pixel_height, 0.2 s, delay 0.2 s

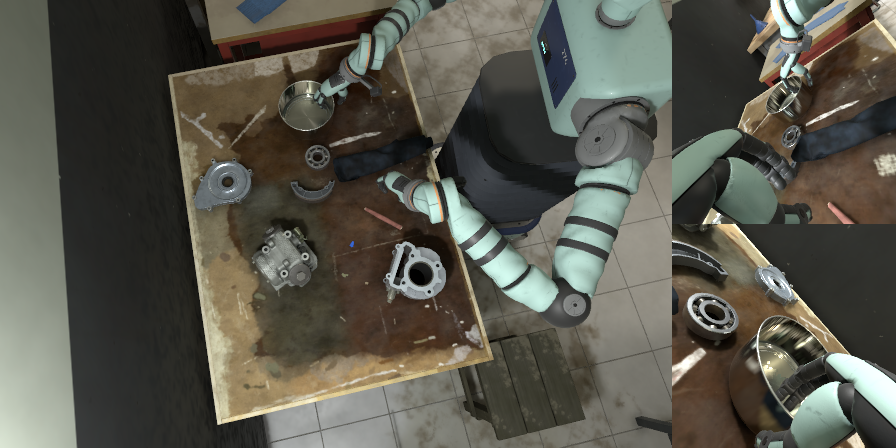R -4 1092 632, 0 100 0, -98 0 -22, 30, tips 12 18 104, 18 61 105, 3 61 105. L 139 972 334, 0 100 0, 74 0 -68, 25, tips 13 -21 104, 18 -59 105, 3 -58 105. Base. Camera 1145, 1 97 26, 100 -1 0

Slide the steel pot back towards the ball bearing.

R336083124501494500509t501495500i500505500m500505500 L393192173500500500501t500500500i500500500m500500500 B500500500
